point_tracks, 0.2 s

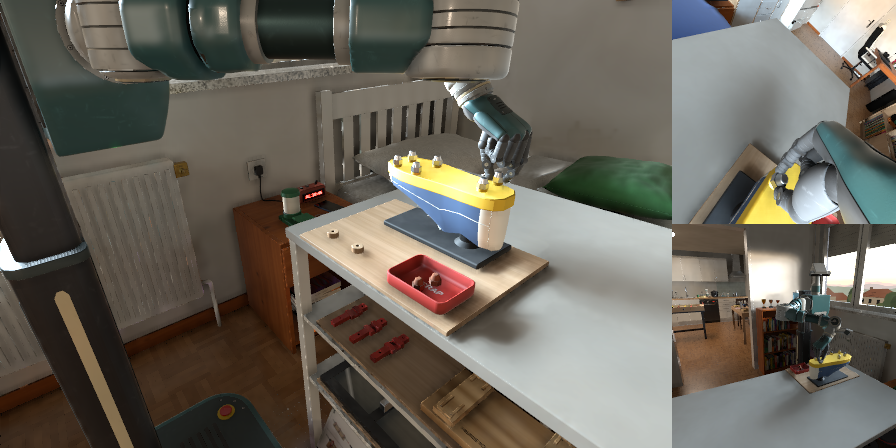R 289 -87 679, 4 89 46, 68 32 -66, 3, tips 9 34 123, 18 59 124, 7 45 63, -10 43 56, -22 42 51. Base. Camera 397, -4 -89 -45
0: (510.3, 104.0, 0.623)
1: (492.3, 172.4, 0.686)
2: (504.8, 175.4, 0.671)
3: (0.009, 0.034, 0.123)
4: (0.018, 0.059, 0.124)
5: (0.007, 0.045, 0.063)
6: (-0.010, 0.043, 0.056)
7: (-0.022, 0.042, 0.051)
base: (0.000, 0.000, 0.000)

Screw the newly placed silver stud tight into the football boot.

0: (509.1, 103.9, 0.622)
1: (492.2, 172.7, 0.684)
2: (502.3, 175.7, 0.669)
3: (0.021, 0.061, 0.111)
4: (0.021, 0.033, 0.112)
5: (0.006, 0.045, 0.063)
7: (-0.021, 0.041, 0.052)
